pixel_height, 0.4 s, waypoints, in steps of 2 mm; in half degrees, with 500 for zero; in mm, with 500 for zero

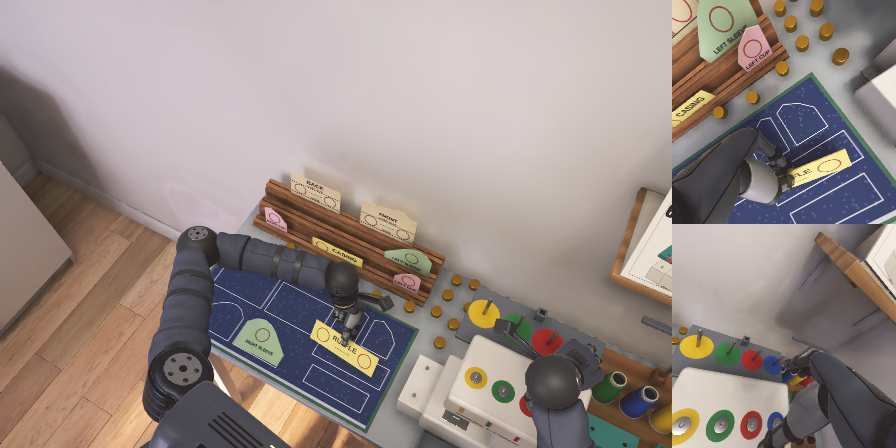R 361 977 327, 0 100 0, 80 0 60, 96, tips 15 -12 123, 21 106 124, 4 106 125, -13 107 122, -28 104 102. L 3 1268 512, -22 79 -58, -38 -61 -69, 0, tips 14 -38 124, 24 -49 125, 6 -51 125, -11 -42 56, -22 -42 51. Camera 2085, -2 83 55, 100 2 0

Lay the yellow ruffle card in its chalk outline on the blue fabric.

R552373554 L351351404492501504500t502484494i499505499m500507497r500500500l500500500
